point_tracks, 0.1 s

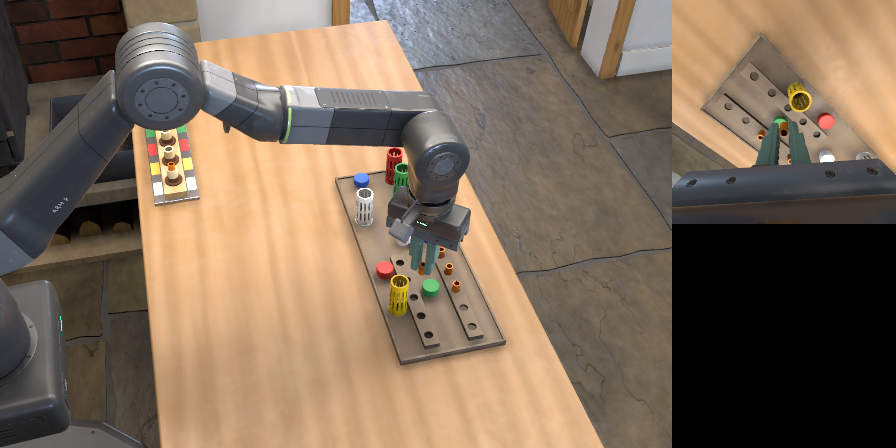R 132 59 1272, 0 71 71, -89 -33 32, 11. Base. Camera 1040, 0 -71 -71
0: (428.6, 205.1, 1.187)
1: (431.5, 265.6, 1.267)
2: (412.8, 258.6, 1.277)
base: (0.000, 0.000, 0.000)

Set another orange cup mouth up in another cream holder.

0: (395.5, 186.9, 1.206)
1: (399.2, 247.4, 1.286)
2: (382.6, 241.2, 1.295)
